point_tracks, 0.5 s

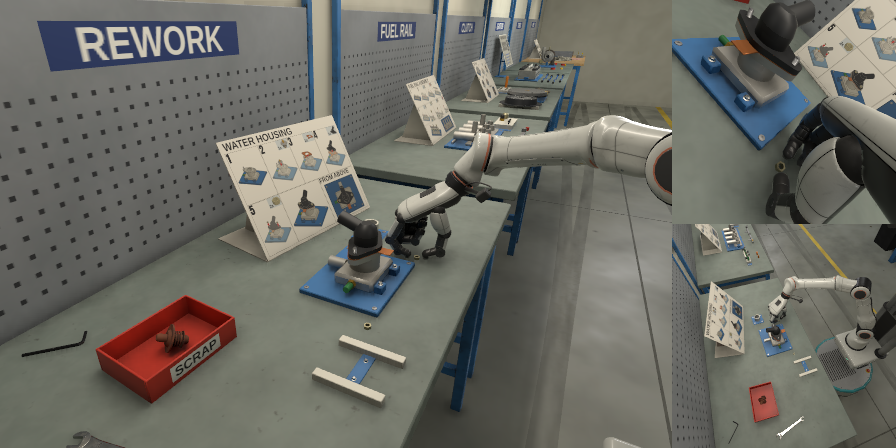R 195 82 1037, 1 91 41, -98 -7 16, 11, tips 24 44 155, 25 90 156, 9 62 105, -14 57 93, -30 56 84. Base. Camera 1396, 0 -90 -43
0: (419.1, 211.3, 0.987)
1: (421.8, 257.4, 1.034)
2: (408.8, 256.3, 1.039)
3: (0.024, 0.044, 0.155)
4: (0.025, 0.090, 0.156)
5: (0.009, 0.062, 0.105)
6: (-0.014, 0.057, 0.093)
7: (-0.030, 0.056, 0.084)
base: (0.000, 0.000, 0.000)

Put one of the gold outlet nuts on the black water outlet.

0: (419.3, 213.0, 0.988)
1: (420.4, 258.7, 1.036)
2: (410.4, 257.9, 1.040)
3: (0.024, 0.049, 0.155)
4: (0.025, 0.085, 0.157)
7: (-0.031, 0.056, 0.084)
